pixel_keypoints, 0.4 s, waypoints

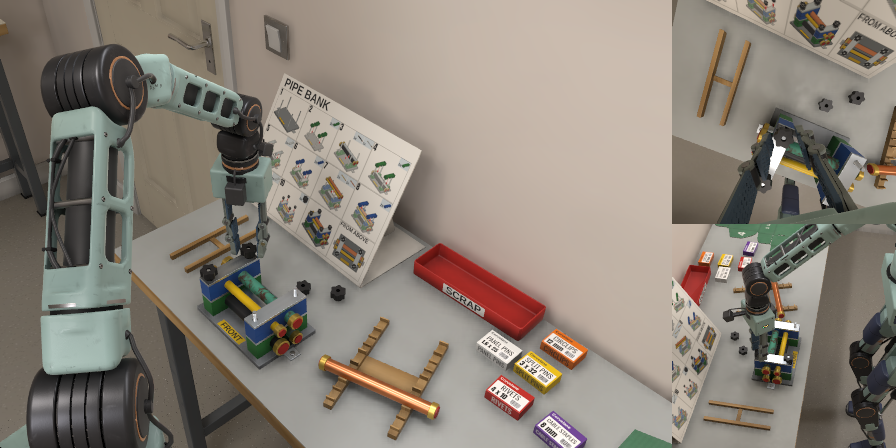R -166 38 1308, -1 78 63, 98 12 -13, 38. Base. Camera 974, 0 -78 -63

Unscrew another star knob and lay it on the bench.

R407452500401528496423527504 B500500500
